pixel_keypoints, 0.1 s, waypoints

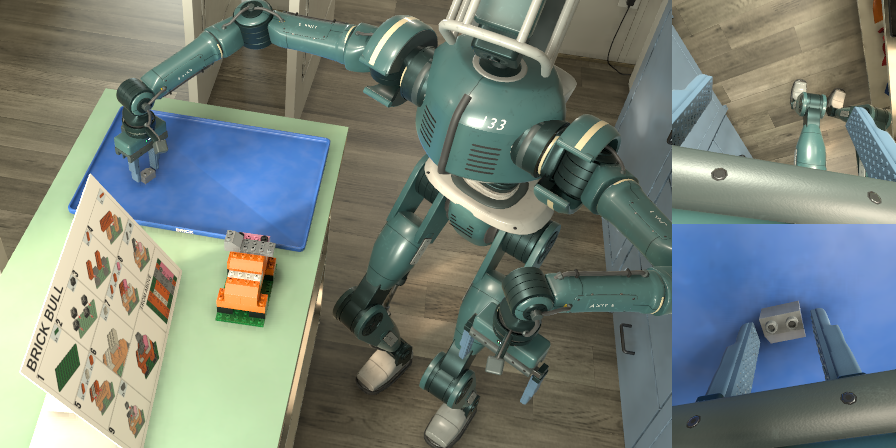R -426 -122 1839, -8 66 74, -60 56 -57, 43. L 257 239 1323, -8 67 74, -74 -53 41, 110. Base. Camera 1335, 8 -67 -74

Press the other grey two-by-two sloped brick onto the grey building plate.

R305361503 B500500500
